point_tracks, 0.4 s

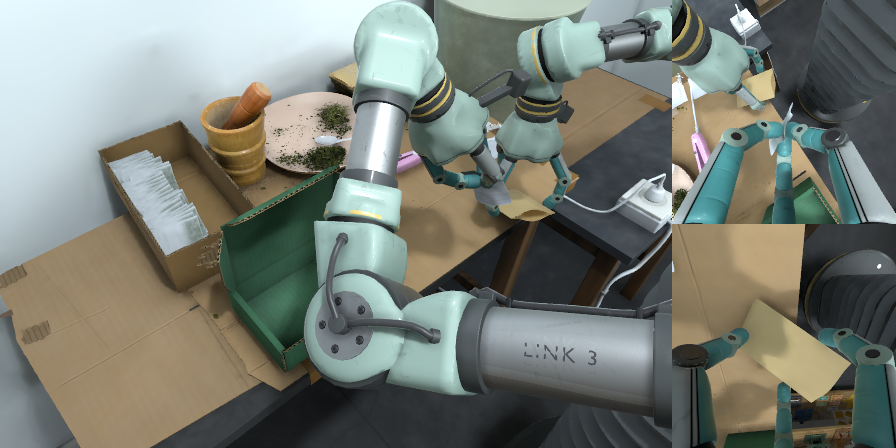R 293 -48 830, 3 75 66, 17 65 -74, 88, tips 0 -52 147, 45 26 147, -45 26 147. L 190 -62 665, 56 49 67, 48 47 -74, 2, tips 0 9 145, 8 -5 145, -7 -4 144. Base. Camera 619, -2 -69 -72
0: (530.1, 129.8, 0.751)
1: (500.5, 174.7, 0.871)
2: (528.8, 214.7, 0.790)
3: (0.000, -0.052, 0.147)
4: (0.045, 0.026, 0.147)
5: (-0.045, 0.026, 0.147)
10: (441.5, 118.6, 0.584)
11: (485.4, 179.2, 0.657)
12: (474.0, 172.6, 0.673)
13: (0.000, 0.009, 0.145)
14: (0.008, -0.005, 0.145)
15: (-0.007, -0.004, 0.144)
base: (0.000, 0.000, 0.000)

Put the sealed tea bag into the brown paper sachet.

0: (522.2, 120.0, 0.762)
1: (499.7, 173.4, 0.873)
2: (518.7, 206.5, 0.785)
4: (0.044, 0.025, 0.146)
5: (-0.044, 0.027, 0.146)
10: (441.6, 118.6, 0.584)
11: (485.2, 178.9, 0.657)
12: (474.6, 172.8, 0.672)
13: (0.000, 0.007, 0.144)
14: (0.004, -0.003, 0.143)
15: (-0.005, -0.003, 0.143)
